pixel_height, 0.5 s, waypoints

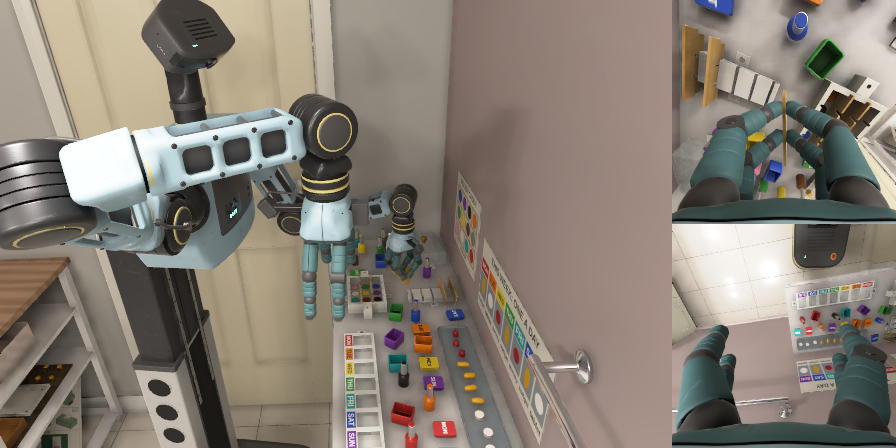R -25 375 546, 0 100 0, 14 0 99, 112, tips 19 -66 131, 19 66 131, -19 66 131, -19 -66 131. L 148 736 1099, 1 100 0, -93 1 -38, 0, tips 19 7 130, 19 -7 131, -19 -6 131, -19 8 131. Base. Camera 831, -2 46 89, 100 5 0

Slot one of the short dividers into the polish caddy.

R331280456500500500500 L385267095499424500500t500486493i500522487m500523487r500478488 B500500500
